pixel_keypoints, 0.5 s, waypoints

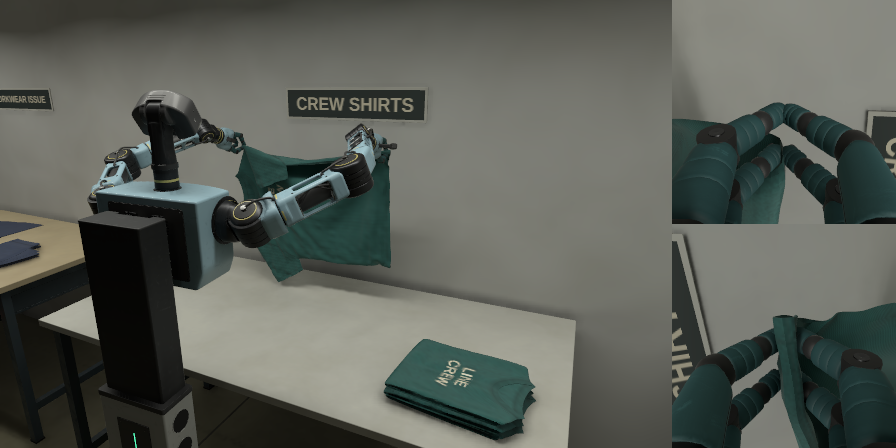R 155 -252 1690, 38 6 92, -12 99 -1, 0, tips 18 -4 131, 19 9 132, -19 8 132, -19 -6 131. L -389 -320 1941, 39 6 92, 25 -97 -4, 0, tips 19 4 131, 19 -5 133, -19 -7 133, -19 4 132. Base. Camera 865, -2 -95 -30

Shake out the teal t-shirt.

R537385527549384524548392525t500529481i500459468m500460469r500538469 L393373527410373525409380526t500474482i500541466m500543465r500461468 B500500500
